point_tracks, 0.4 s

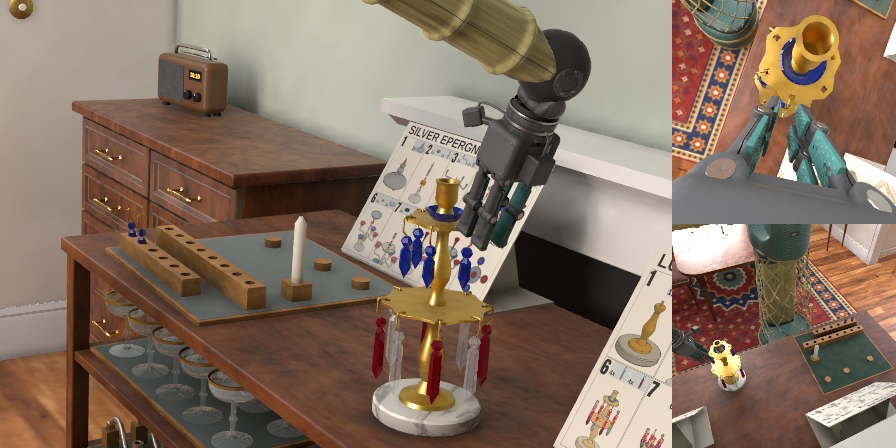R 190 4 1429, -28 82 50, 79 -11 61, 22. Base. Camera 657, 7 -96 -26
0: (518.0, 145.8, 1.369)
1: (472.3, 227.7, 1.417)
2: (495.6, 224.2, 1.442)
base: (0.000, 0.000, 0.000)

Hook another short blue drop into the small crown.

0: (517.1, 142.5, 1.370)
1: (471.5, 224.5, 1.417)
2: (494.8, 221.0, 1.443)
